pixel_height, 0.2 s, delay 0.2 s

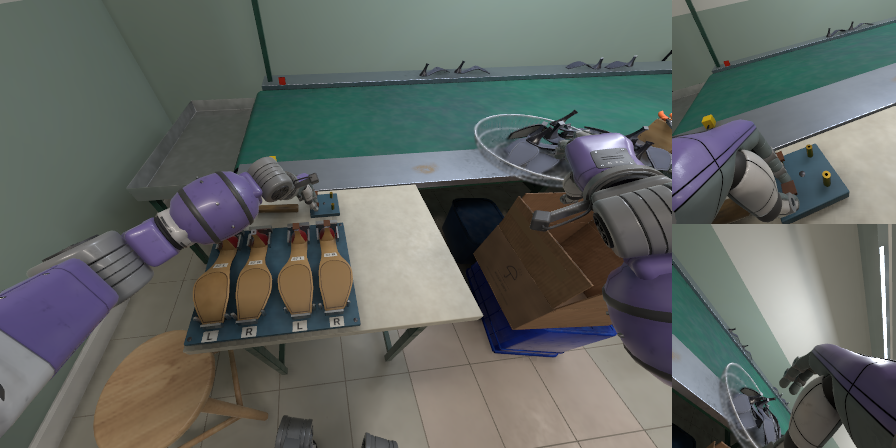R 421 256 330, 52 71 47, 7 -58 81, 68, tips 15 5 124, 23 88 125, 6 88 125, -10 41 66. L -62 468 471, 35 94 3, 10 0 -99, 5, tips 15 -32 125, 16 -59 127, 6 -44 74, -10 -41 66. Base. Head 10 50. Camera 509, 0 77 64, 100 0 0

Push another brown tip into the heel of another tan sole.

R566174253500500500501t500500500i500500500m500500500r500500500 L314202041500500500495t500496498i501504498m501500495r500500495 B500500500 E500500
